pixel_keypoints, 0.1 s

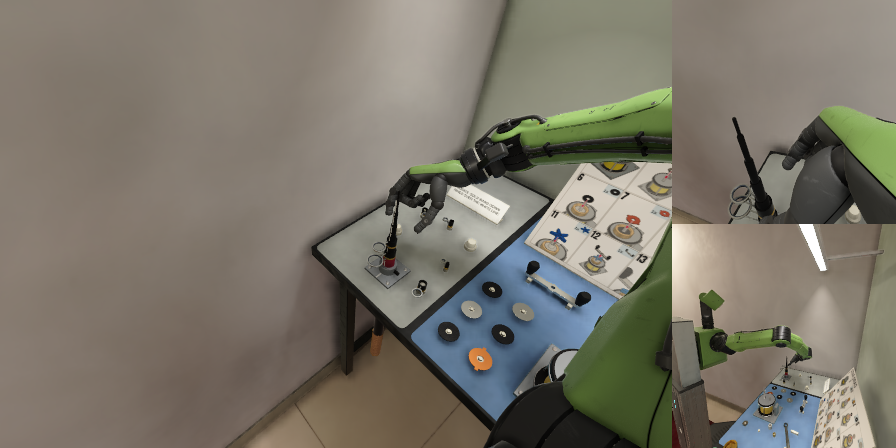R 130 -12 621, -45 87 22, -70 -49 52, 33, tips 15 13 124, 15 80 125, 6 43 74, -10 40 65. Base. Head -27 44. Camera 566, -2 -71 -70

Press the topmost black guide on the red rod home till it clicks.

R598410511579505509554483513t500500500i500500500m500500500r500500500 B500500500
